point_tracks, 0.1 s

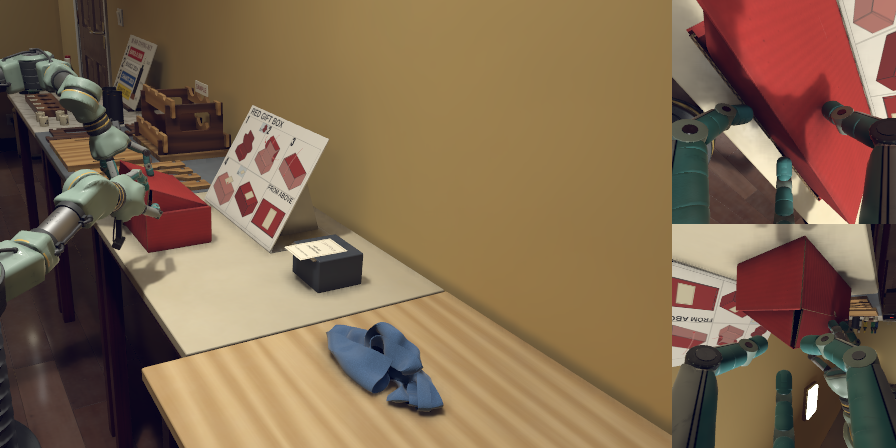R -415 -51 1425, 12 1 99, -84 -53 10, 39, tips 0 -27 146, 24 14 147, -24 14 147. L -502 -102 1616, 31 78 54, 79 -53 31, 74, tips 0 50 146, 37 -21 146, -37 -21 146. Base. Camera 635, 5 -93 -36
0: (118.1, 196.8, 1.306)
1: (153.7, 206.6, 1.422)
2: (131.7, 192.3, 1.428)
3: (0.000, -0.027, 0.146)
4: (0.024, 0.014, 0.147)
5: (-0.024, 0.014, 0.147)
10: (105.8, 139.6, 1.552)
11: (147.1, 171.6, 1.631)
12: (113.1, 191.2, 1.602)
13: (0.000, 0.050, 0.146)
14: (0.037, -0.021, 0.146)
15: (-0.037, -0.021, 0.146)
base: (0.000, 0.000, 0.000)

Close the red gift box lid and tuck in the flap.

0: (118.1, 196.7, 1.306)
1: (153.7, 206.4, 1.422)
2: (131.6, 192.1, 1.428)
4: (0.024, 0.014, 0.146)
5: (-0.024, 0.014, 0.146)
10: (111.2, 138.4, 1.557)
11: (143.3, 178.1, 1.631)
12: (109.0, 190.2, 1.596)
13: (0.000, 0.044, 0.147)
15: (-0.037, -0.022, 0.146)
